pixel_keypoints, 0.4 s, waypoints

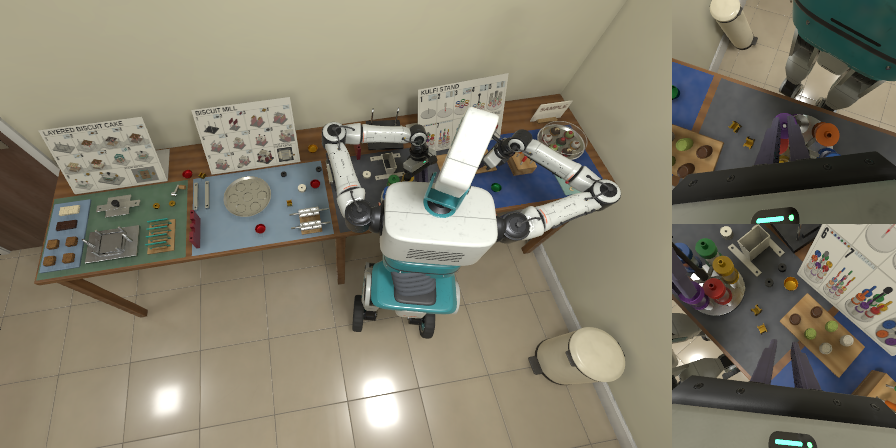R 567 -237 1464, -26 19 95, 68 -66 32, 26. L 354 -141 1446, 24 68 69, -80 54 -26, 13. Base. Camera 2175, -2 -45 -89

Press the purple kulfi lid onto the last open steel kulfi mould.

R654397500 L580415499581452500584448498 B500500500
